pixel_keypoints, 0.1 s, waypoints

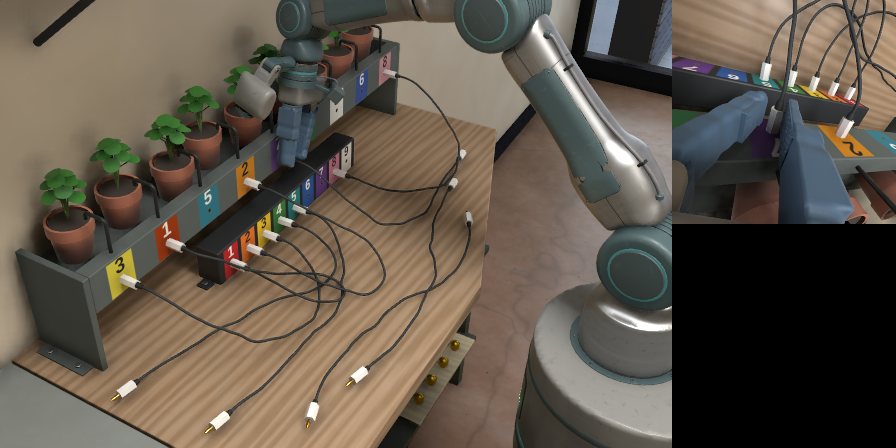R -85 -118 1446, -14 93 35, -48 24 -84, 20. Base. Camera 886, 1 -81 -58

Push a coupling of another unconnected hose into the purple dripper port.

R463294496461391496449396496 B500500500
